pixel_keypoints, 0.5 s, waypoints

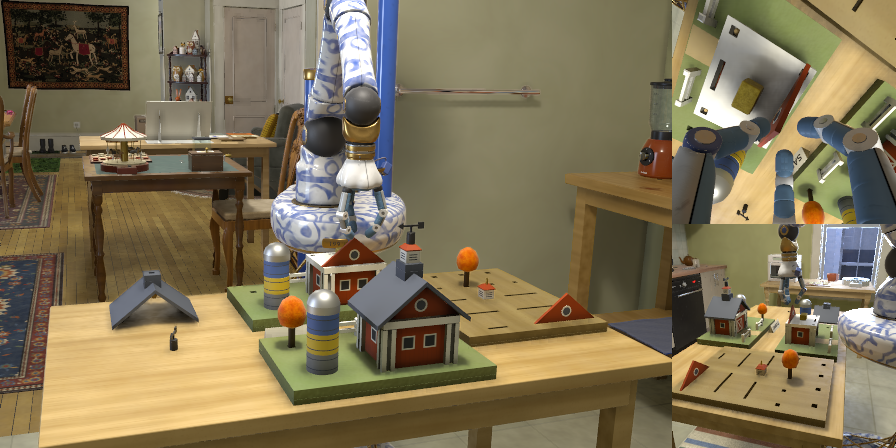R 44 12 1511, -3 96 27, 35 26 -90, 30, tips 0 -23 147, 20 11 147, -20 12 147. Base. Camera 488, 2 -98 -21

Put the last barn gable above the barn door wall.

R575425492568507492579517488t500500500i500500500m500500500
